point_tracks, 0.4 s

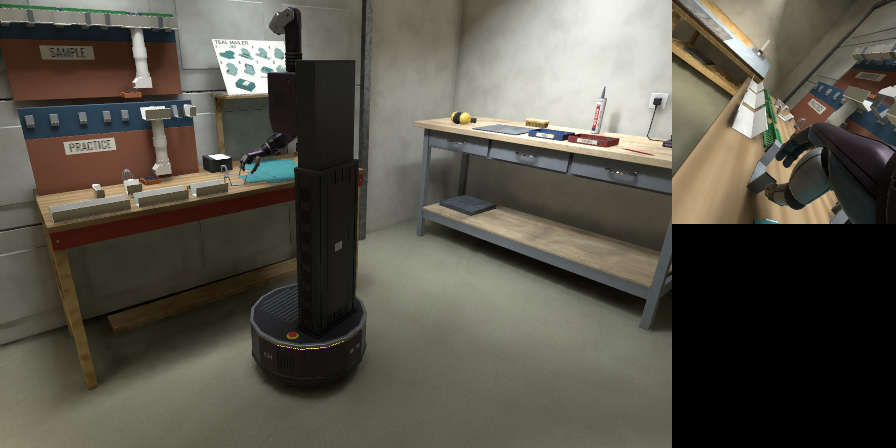R -410 -252 2030, -38 90 22, -87 -27 -40, 28, tips 13 19 104, 20 59 106, 5 59 106, -8 34 56, -18 33 50. Base. Camera 1301, 1 -93 -36
0: (255.8, 145.0, 2.004)
1: (252.0, 170.7, 2.040)
2: (242.2, 167.4, 2.021)
3: (0.013, 0.019, 0.104)
4: (0.020, 0.059, 0.106)
5: (0.005, 0.059, 0.106)
6: (-0.008, 0.034, 0.056)
7: (-0.018, 0.033, 0.050)
base: (0.000, 0.000, 0.000)

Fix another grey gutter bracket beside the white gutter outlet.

0: (254.4, 150.5, 2.012)
1: (248.6, 175.4, 2.044)
2: (242.9, 173.5, 2.033)
3: (0.013, 0.029, 0.105)
4: (0.020, 0.047, 0.106)
5: (0.005, 0.049, 0.106)
6: (-0.008, 0.034, 0.055)
7: (-0.017, 0.033, 0.049)
